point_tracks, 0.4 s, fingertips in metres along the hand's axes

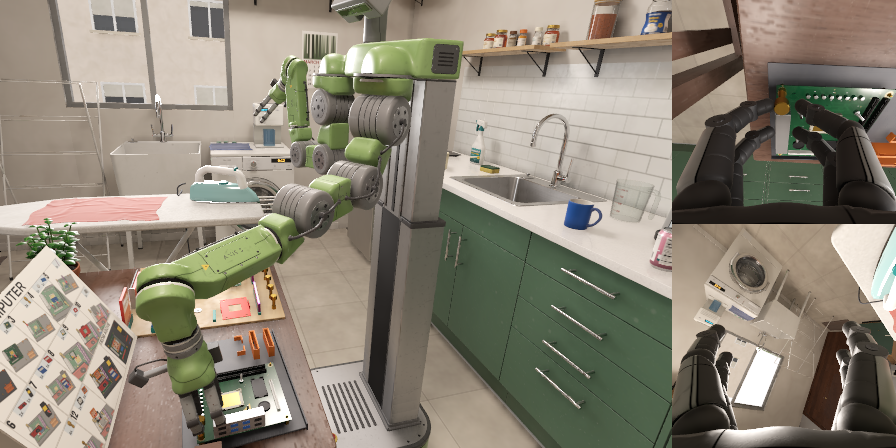R -267 -476 1661, -47 34 81, -56 60 -58, 126, tips 18 -74 147, 18 74 147, -18 74 147, -18 -74 147. L -222 331 701, 13 91 40, -36 -34 87, 22, tips 19 19 147, 18 -19 147, -18 -19 146, -18 19 146. Base. Camera 1381, 4 -94 -34
0: (280.9, 90.2, 1.563)
1: (281.7, 100.6, 1.703)
2: (258.6, 115.8, 1.619)
3 thumb: (0.018, -0.074, 0.147)
4 index: (0.018, 0.074, 0.147)
5 middle: (-0.018, 0.074, 0.147)
6 ring: (-0.018, -0.074, 0.147)
10: (189.0, 359.8, 0.652)
11: (206.8, 403.9, 0.719)
12: (208.9, 422.0, 0.682)
13 thumb: (0.019, 0.019, 0.147)
14 index: (0.018, -0.019, 0.147)
15 middle: (-0.018, -0.019, 0.146)
16 ring: (-0.018, 0.019, 0.146)
base: (0.000, 0.000, 0.000)

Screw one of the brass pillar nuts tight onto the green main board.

0: (280.9, 90.0, 1.563)
1: (281.7, 100.4, 1.702)
2: (258.5, 115.6, 1.618)
10: (190.4, 360.9, 0.649)
11: (192.5, 405.1, 0.714)
12: (213.6, 410.8, 0.704)
16 ring: (-0.018, 0.019, 0.147)
